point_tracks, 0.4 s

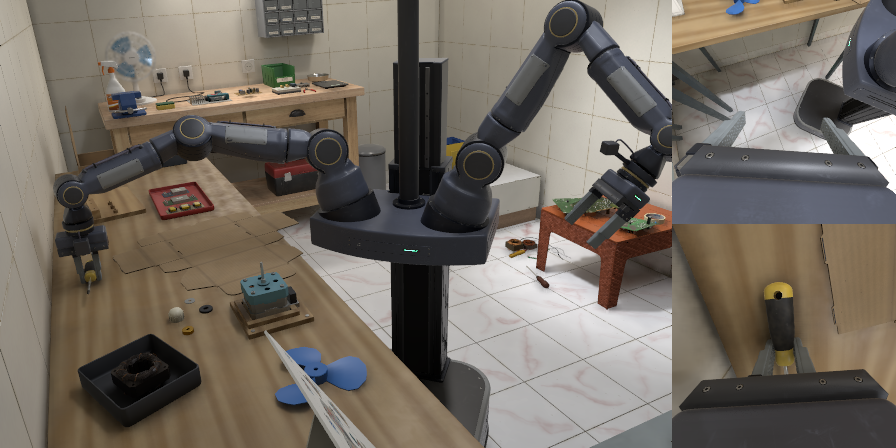R -606 129 1406, 4 92 39, 94 -17 30, 26. L 489 10 1126, -60 73 31, 2 -38 93, 110. Base. Camera 640, -5 -92 -38
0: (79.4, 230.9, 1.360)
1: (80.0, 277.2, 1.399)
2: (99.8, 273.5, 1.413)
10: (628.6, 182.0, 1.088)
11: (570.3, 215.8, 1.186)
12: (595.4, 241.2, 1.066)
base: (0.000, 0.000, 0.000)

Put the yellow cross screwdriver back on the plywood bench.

0: (79.9, 231.5, 1.364)
1: (75.9, 278.8, 1.400)
2: (104.9, 273.3, 1.420)
10: (628.1, 181.7, 1.088)
11: (569.9, 215.5, 1.186)
12: (594.9, 240.9, 1.066)
base: (0.000, 0.000, -0.001)
